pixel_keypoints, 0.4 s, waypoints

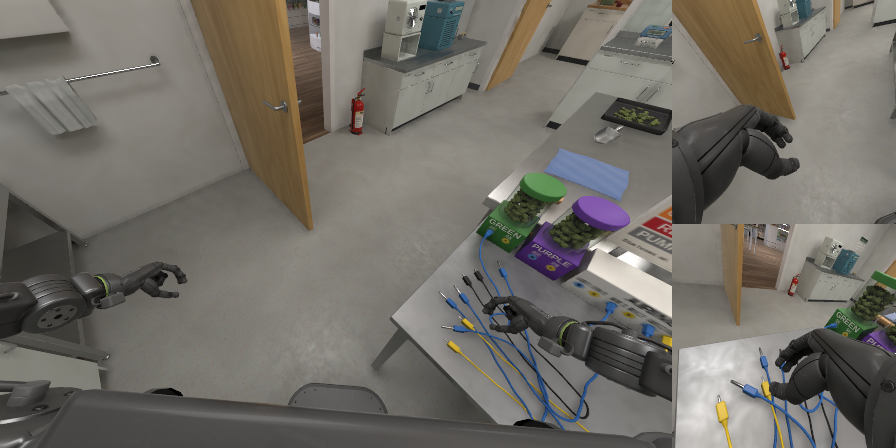R 364 221 523, -37 56 74, 14 -76 64, 21, tips 12 23 104, 20 56 105, 5 56 105, -9 34 55, -18 32 50. L -382 151 539, 37 59 71, 2 77 -64, 21, tips 12 -22 105, 20 -56 105, 6 -56 105, -8 -33 56, -18 -33 50. Base. Head 4 50. Camera 651, 0 -64 -77

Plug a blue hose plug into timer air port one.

R663636639626664629624643615t500500500r500500500l500500500 L290558500t500500500i500499500m500499500r500500500l500500499 B500500500
